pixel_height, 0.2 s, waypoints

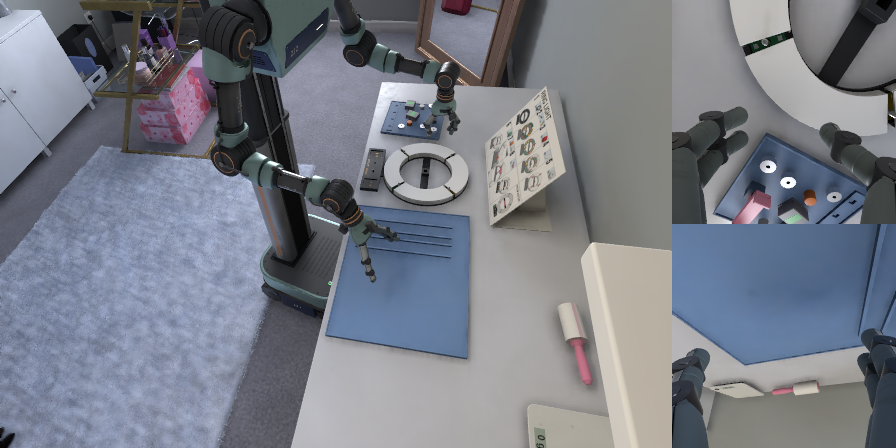R 53 984 684, 49 83 -25, 46 0 89, 126, tips 0 -75 146, 12 74 147, -12 74 147. L 311 1027 1271, 1 100 2, -98 1 -21, 62, tips 0 40 145, 12 -39 146, -12 -39 146. Base. Camera 1121, -6 77 64, 100 8 0

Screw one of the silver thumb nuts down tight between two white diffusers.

R382256137t500500500i500500500m500500500 L438128094500554500501t500500500 B500500500
